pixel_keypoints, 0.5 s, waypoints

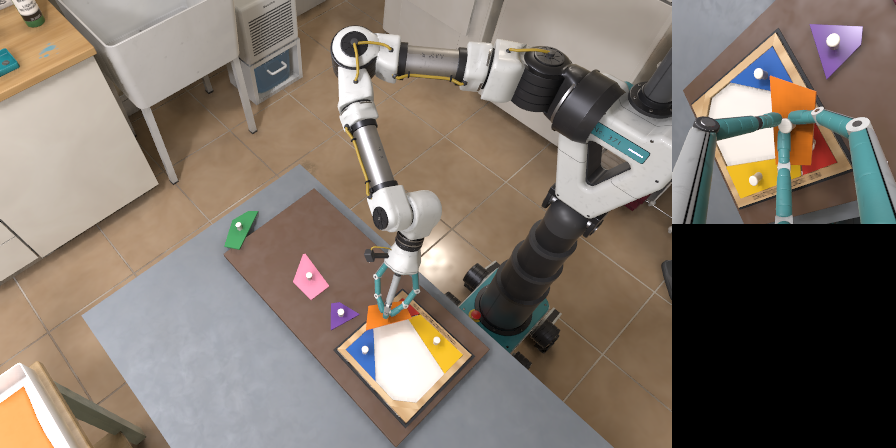R 122 211 1205, -17 82 54, 32 -47 82, 10, tips 0 -9 199, 10 6 199, -11 6 199. Base. Camera 1233, 0 -53 -85

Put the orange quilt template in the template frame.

R566601511556662513557654507t500509497i486493494m514493494 B500500500
